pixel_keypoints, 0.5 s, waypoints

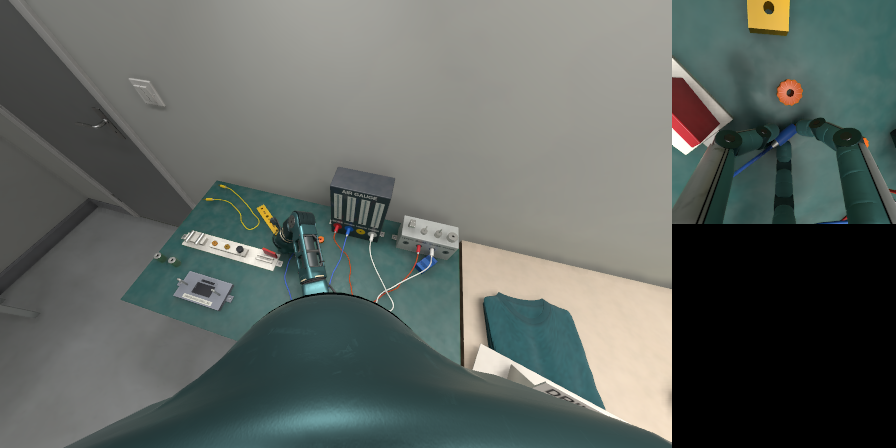R -157 100 871, 6 40 91, 99 -16 1, 20, tips 0 -16 153, 22 13 153, -12 7 153. Base. Camera 1598, 0 -55 -83

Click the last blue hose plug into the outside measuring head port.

R452519450457533461464531460t500526484i470483482m530482475
